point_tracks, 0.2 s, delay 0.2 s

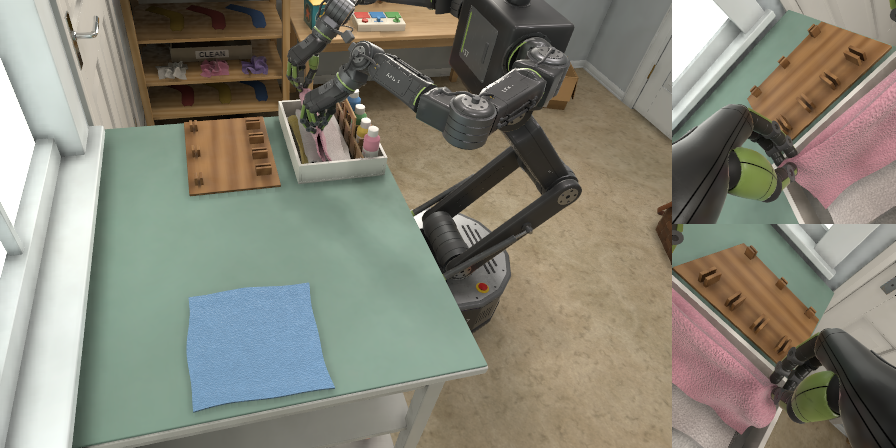R -91 -388 1452, -5 71 70, -92 25 -32, 0, tips 16 42 123, 24 58 126, 4 53 125, -10 43 56, -22 42 51. L -43 -246 1311, -5 71 70, 100 -1 8, 2, tips 17 -42 122, 24 -59 125, 6 -58 125, -10 -43 56, -22 -42 51. Base. Camera 1682, 7 -71 -70
0: (302.9, 43.7, 1.367)
1: (305.8, 84.0, 1.455)
2: (299.2, 85.1, 1.448)
3: (0.016, 0.042, 0.123)
4: (0.024, 0.058, 0.126)
5: (0.004, 0.053, 0.125)
6: (-0.010, 0.043, 0.056)
7: (-0.022, 0.042, 0.051)
10: (319.3, 83.2, 1.227)
11: (322.1, 125.9, 1.312)
12: (313.5, 125.9, 1.310)
13: (0.017, -0.042, 0.122)
14: (0.024, -0.059, 0.125)
15: (0.006, -0.058, 0.125)
16: (-0.010, -0.043, 0.056)
17: (-0.022, -0.042, 0.051)
base: (0.000, 0.000, 0.000)

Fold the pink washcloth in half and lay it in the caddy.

0: (300.3, 37.8, 1.353)
1: (303.1, 78.8, 1.441)
2: (296.3, 79.9, 1.434)
3: (0.018, 0.065, 0.112)
4: (0.021, 0.042, 0.120)
5: (0.005, 0.043, 0.119)
7: (-0.021, 0.041, 0.051)
10: (316.3, 76.8, 1.214)
11: (318.7, 120.4, 1.299)
12: (310.7, 120.3, 1.297)
13: (0.018, -0.063, 0.112)
14: (0.022, -0.046, 0.120)
15: (0.005, -0.046, 0.119)
16: (-0.011, -0.043, 0.056)
